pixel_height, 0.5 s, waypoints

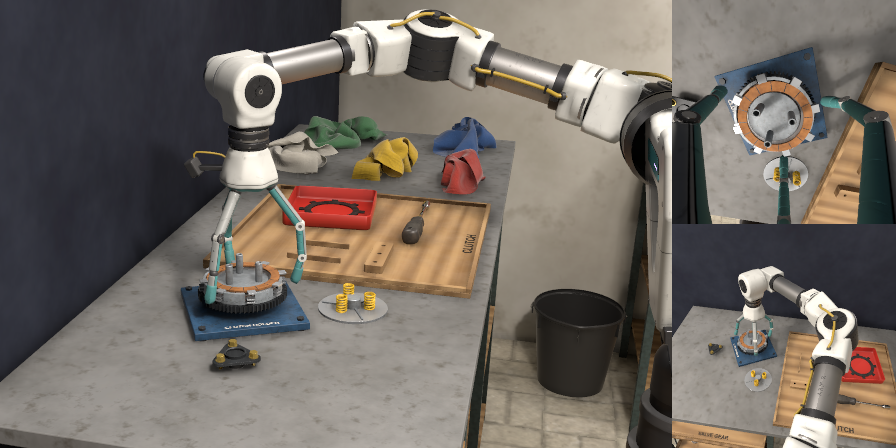R -119 552 1304, 0 100 0, 49 0 87, 145, tips 0 -99 198, 60 35 199, -60 34 200. Base. Camera 609, 1 34 94, 100 -2 0

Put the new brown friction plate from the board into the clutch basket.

R249269063500498500501t500501500i500501500m500500499 B500500500
